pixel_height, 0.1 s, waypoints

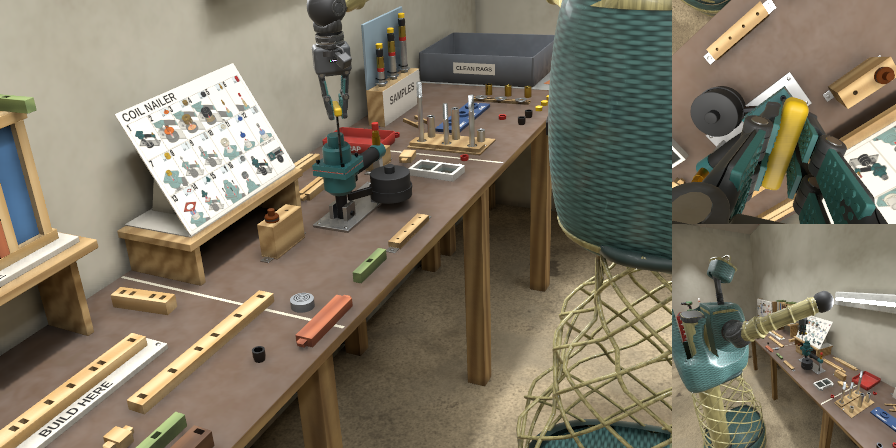R -49 546 1807, 0 100 0, -99 0 -12, 17. Base. Camera 845, -4 42 91, 100 9 0

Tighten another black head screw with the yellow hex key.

R335108298500448500483 B500500499
